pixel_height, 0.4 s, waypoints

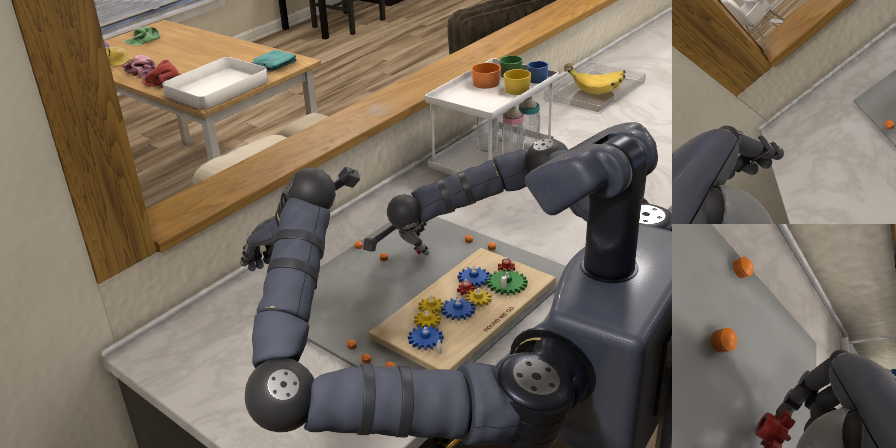R 95 1071 1631, 45 87 20, -35 -3 94, 15, tips 15 25 124, 15 67 125, 7 44 64, -10 42 57, -22 42 51. L -160 789 1158, 0 100 0, 72 0 -69, 96, tips 15 12 123, 21 -106 124, 4 -106 125, -13 -107 122, -28 -104 102. Base. Camera 1109, -5 52 85, 100 10 0

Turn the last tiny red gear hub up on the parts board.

R420243040489500531485t501507498i501492498m500500500r499500500l500500500 L286270320 B500500500
